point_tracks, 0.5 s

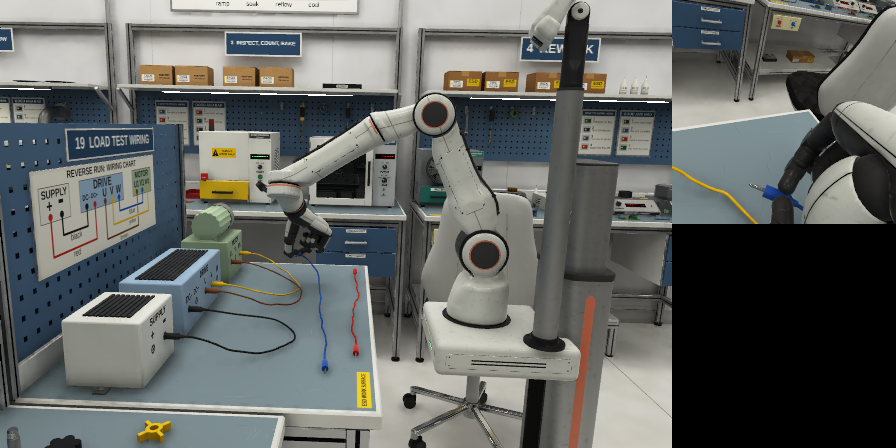R -111 98 1525, -23 88 42, 72 -14 68, 0, tips 25 53 154, 26 77 156, 9 64 88, -15 61 79, -31 60 72. Base. Camera 467, 2 -98 -19
0: (306.3, 220.4, 1.474)
1: (295.4, 256.3, 1.518)
2: (300.6, 255.0, 1.532)
3: (0.025, 0.053, 0.154)
4: (0.026, 0.077, 0.156)
5: (0.009, 0.064, 0.088)
6: (-0.015, 0.061, 0.079)
7: (-0.031, 0.060, 0.072)
base: (0.000, 0.000, 0.000)

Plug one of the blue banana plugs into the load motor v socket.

0: (293.2, 217.0, 1.518)
1: (280.8, 253.2, 1.547)
2: (284.2, 251.7, 1.565)
3: (0.029, 0.076, 0.141)
4: (0.031, 0.056, 0.142)
6: (-0.015, 0.062, 0.079)
7: (-0.030, 0.059, 0.072)
